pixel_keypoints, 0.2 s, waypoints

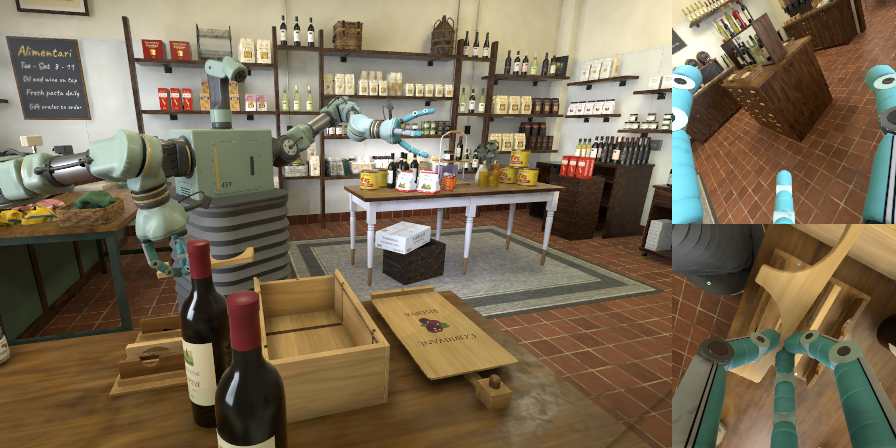R -310 90 715, 13 87 48, 18 46 -87, 4, tips 0 -13 147, 7 5 145, -6 5 145. L 290 -295 1158, 88 19 -43, -47 23 -86, 142, tips 0 82 147, 71 -41 147, -71 -41 147. Base. Camera 1282, 0 -96 -27

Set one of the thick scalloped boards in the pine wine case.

R342470502371536517367544527t500515492i497490496m504488495 L553360500 B500500500
